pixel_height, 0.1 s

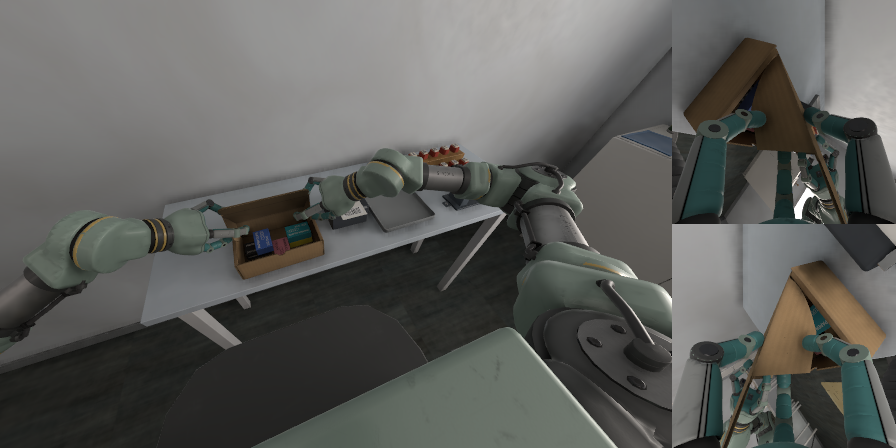R -78 407 418, -75 62 23, 21 55 -81, 49, tips 0 -34 147, 25 18 146, -29 16 146. L -248 407 355, 41 62 66, -37 -56 75, 49, tips 0 34 147, 25 -18 146, -29 -16 147. Base. Head -20 48. Camera 547, 0 74 67, 100 0 0

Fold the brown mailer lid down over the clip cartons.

R307215121513497509499t500502500i501499500m500500500 L234234121515503501499t500499499i501501500m500501500 B500500500
